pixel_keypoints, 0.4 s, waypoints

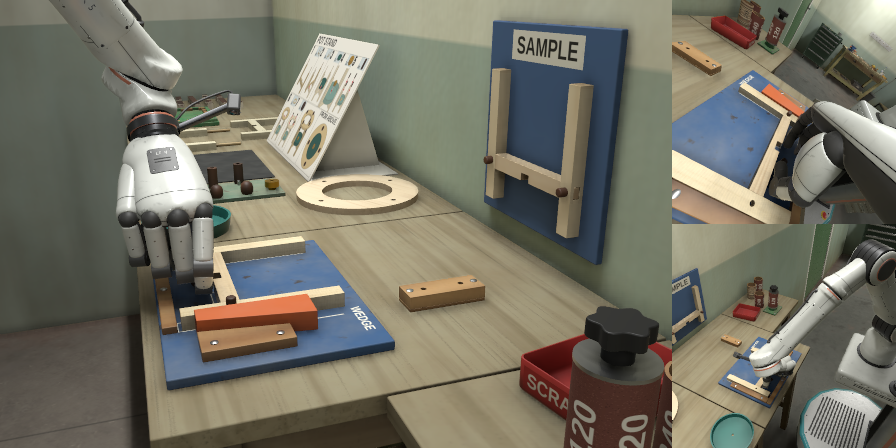R -173 79 859, 9 94 34, 29 30 -91, 15, tips 25 41 154, 24 93 157, 8 62 105, -14 57 94, -30 56 85. Base. Camera 362, -2 -94 -33

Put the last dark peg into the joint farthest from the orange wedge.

R346458502360582503363600499t499500500i500499500m500500500r500500500l500501499 B500500500
